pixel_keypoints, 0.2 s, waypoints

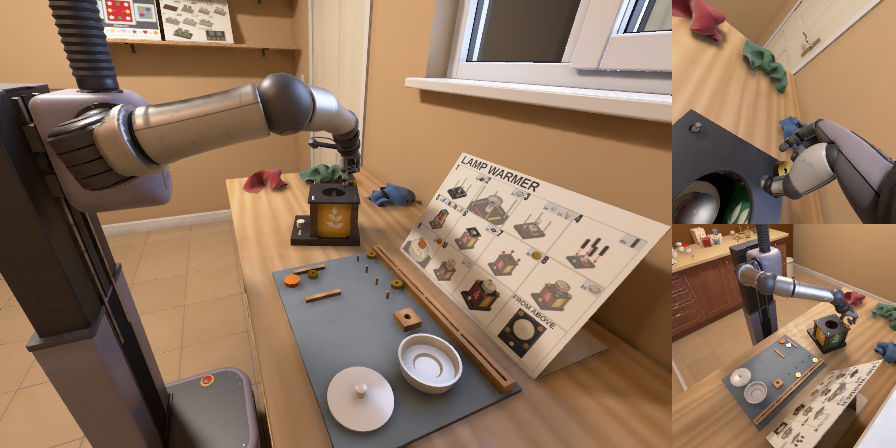R 33 -132 914, -2 89 46, 29 -44 85, 25, tips 11 13 104, 12 63 105, 5 37 62, -8 34 56. Base. Camera 458, 2 -88 -47

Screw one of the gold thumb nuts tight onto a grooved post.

R520376469517442475520435467t502502500i500499500m500500500r500500500 B500500501
